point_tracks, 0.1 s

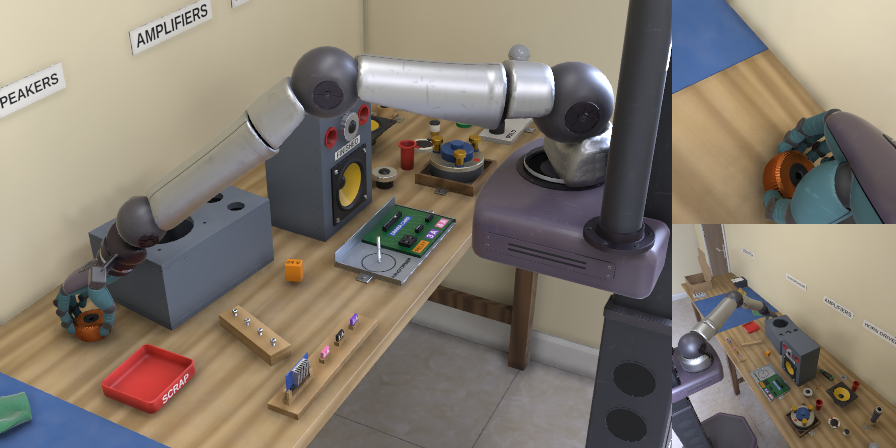R -396 169 1436, 3 86 51, -96 -11 24, 44, tips 16 28 123, 21 83 126, 4 91 125, -13 89 122, -28 88 109. Base. Camera 1691, -3 -86 -51
0: (78.9, 265.2, 1.375)
1: (109.9, 329.3, 1.429)
2: (74.5, 323.8, 1.444)
3: (0.016, 0.028, 0.123)
4: (0.021, 0.083, 0.126)
5: (0.004, 0.091, 0.125)
6: (-0.013, 0.089, 0.122)
7: (-0.028, 0.088, 0.109)
base: (0.000, 0.000, 0.000)

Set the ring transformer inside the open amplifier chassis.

0: (80.0, 265.2, 1.377)
1: (106.3, 328.6, 1.432)
2: (80.3, 324.4, 1.444)
3: (0.017, 0.037, 0.121)
4: (0.020, 0.072, 0.125)
5: (0.004, 0.080, 0.125)
6: (-0.012, 0.087, 0.122)
7: (-0.028, 0.082, 0.109)
